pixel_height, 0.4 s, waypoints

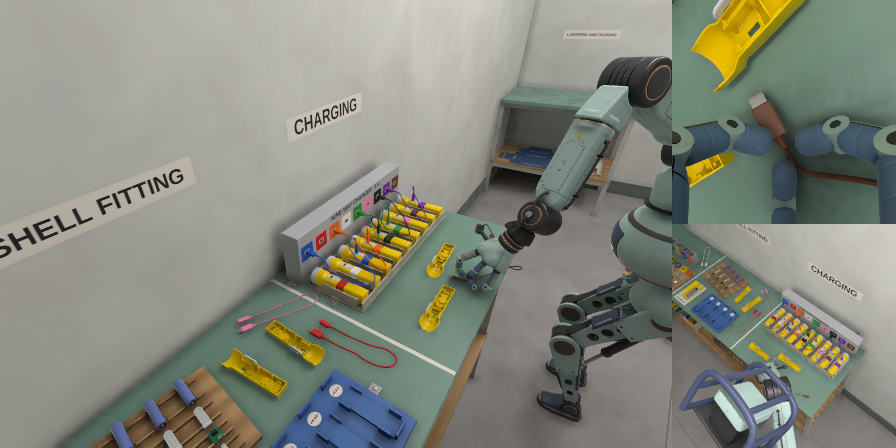R 337 667 749, -54 84 11, 82 55 -18, 19, tips 0 -17 132, 15 9 133, -15 9 132. Base. Camera 679, -2 53 85, 100 4 0

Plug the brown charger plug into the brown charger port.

R469273031500500502500t500501500i500500500m499500500 B500500500
